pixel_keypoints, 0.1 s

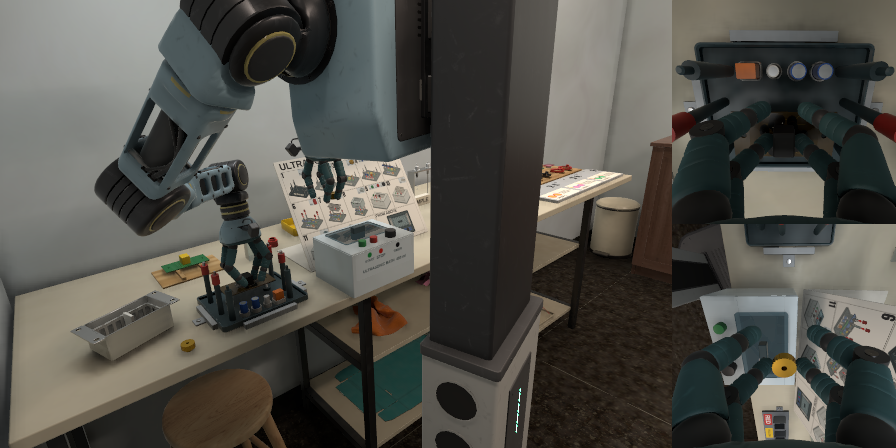R -23 -72 960, 7 94 32, -59 -22 77, 40, tips 18 -28 131, 19 28 131, -19 19 133, -19 -19 133. L -191 115 903, 16 97 19, -81 24 -54, 23, tips 18 20 131, 19 -20 131, -19 -17 134, -19 17 133. Base. Camera 453, -7 -94 -32

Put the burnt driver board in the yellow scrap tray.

R485375500496456503483449497i500500500m500494499r500505499 L399462481401548481419539481t500500500i500499500m500509497r500491497 B500500500
